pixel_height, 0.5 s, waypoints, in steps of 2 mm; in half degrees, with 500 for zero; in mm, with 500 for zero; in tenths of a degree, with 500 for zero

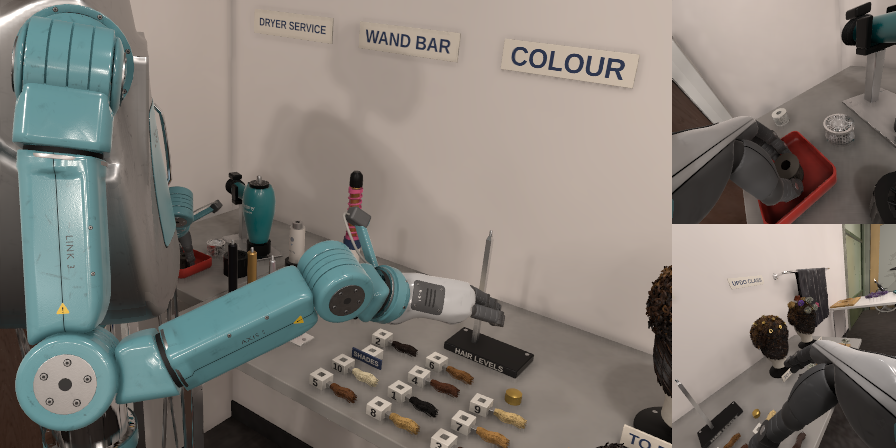R 170 411 782, 27 55 79, 95 -3 -30, 96, tips 15 -12 123, 21 106 124, 4 106 125. L -317 664 1427, 24 94 25, 71 1 -71, 30, tips 15 -23 124, 21 -68 126, 4 -68 125. Base. Camera 1447, 2 36 93, 100 -5 0

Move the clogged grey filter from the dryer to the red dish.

R448303518 L183256394500500500505t500503500i500497500m500497500 B500500500
